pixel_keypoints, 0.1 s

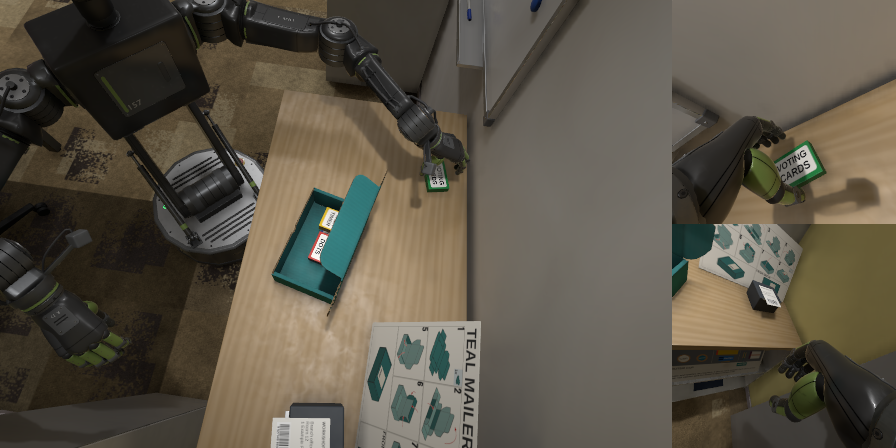R -415 206 682, 2 44 90, 68 65 -33, 35, tips 15 21 124, 21 72 125, 4 72 125, -12 72 122, -27 74 109. L 282 -143 974, 1 37 93, -100 8 -2, 80, tips 15 1 124, 21 -94 126, 4 -94 125, -13 -95 122, -28 -96 107. Base. Camera 1689, 4 -37 -93

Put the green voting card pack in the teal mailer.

R238642500t500500500i500500500m500500500r500501500l500500500 L614386515585424513618421512t500493501i500502500m500502500r500502500l500502501 B500500500
